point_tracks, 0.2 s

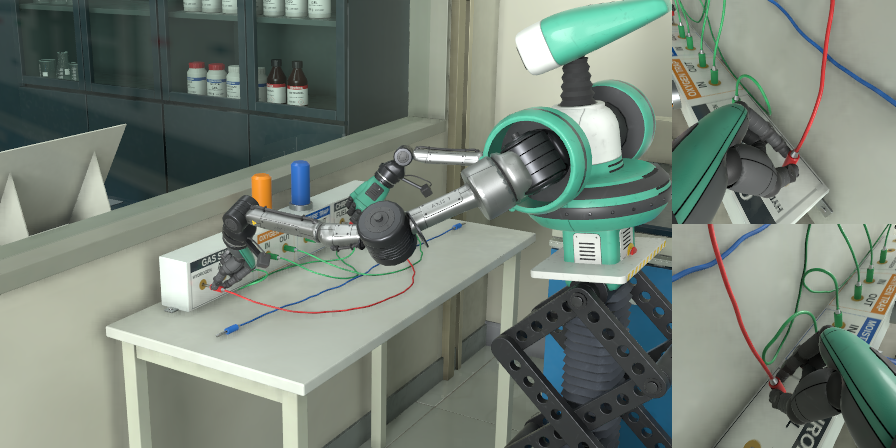R 57 -3 2556, -37 52 77, -53 56 -64, 2, tips 15 35 124, 16 59 125, 7 45 64, -11 43 57, -22 42 52. L -253 133 2113, -65 67 34, -54 -10 -83, 1, tips 15 -37 124, 15 -60 126, 7 -45 64, -10 -42 57, -21 -41 52. Base. Camera 1574, 0 -96 -29
0: (374.9, 196.8, 2.463)
1: (358.8, 219.4, 2.562)
2: (354.5, 224.0, 2.549)
3: (0.015, 0.035, 0.124)
4: (0.016, 0.059, 0.125)
5: (0.007, 0.045, 0.064)
6: (-0.011, 0.043, 0.057)
7: (-0.022, 0.042, 0.052)
10: (252.8, 247.3, 2.072)
11: (215.1, 284.0, 2.104)
12: (221.3, 284.5, 2.122)
13: (0.015, -0.037, 0.124)
14: (0.015, -0.060, 0.126)
15: (0.007, -0.045, 0.064)
16: (-0.010, -0.042, 0.057)
17: (-0.021, -0.041, 0.052)
base: (0.000, 0.000, 0.000)

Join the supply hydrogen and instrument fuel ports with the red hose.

0: (374.4, 196.8, 2.465)
1: (358.2, 219.6, 2.563)
2: (354.2, 223.9, 2.550)
3: (0.017, 0.043, 0.121)
4: (0.017, 0.051, 0.122)
5: (0.007, 0.045, 0.063)
10: (252.3, 246.9, 2.073)
11: (214.7, 283.6, 2.106)
12: (220.7, 284.0, 2.122)
13: (0.015, -0.046, 0.121)
14: (0.017, -0.050, 0.123)
15: (0.007, -0.045, 0.063)
16: (-0.011, -0.043, 0.057)
17: (-0.021, -0.041, 0.051)
